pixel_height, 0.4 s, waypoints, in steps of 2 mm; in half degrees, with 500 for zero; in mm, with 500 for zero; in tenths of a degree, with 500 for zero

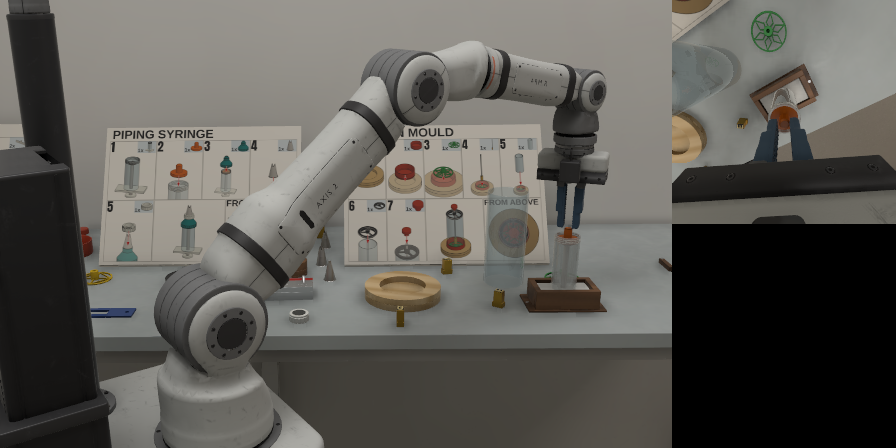R 399 387 1228, 1 100 0, 91 -1 -42, 14. Base. Camera 1405, 0 30 95, 100 1 0

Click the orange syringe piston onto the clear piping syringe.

R568221508500500500510 B500500500
